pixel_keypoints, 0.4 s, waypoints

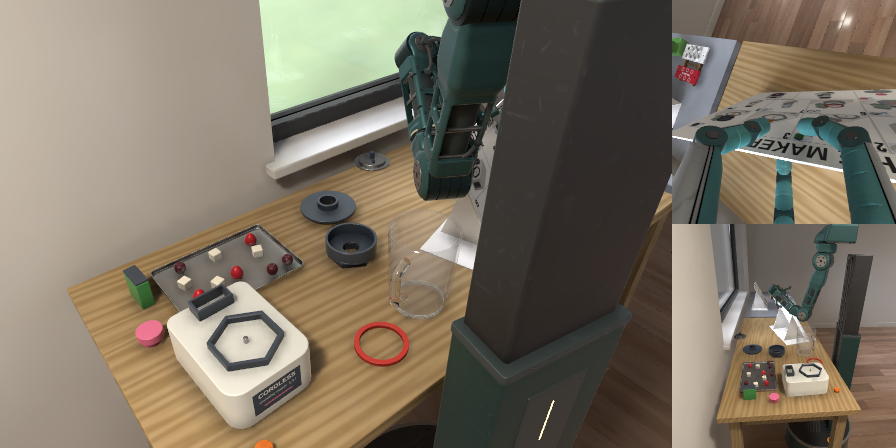R 349 -234 1126, 63 62 46, -71 71 2, 39, tips 0 -26 153, 23 13 152, -26 15 153. Base. Camera 742, -2 -81 -59

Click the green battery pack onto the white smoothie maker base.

R632271500669321500652347500t500501500i500500500m504498500 B500500500
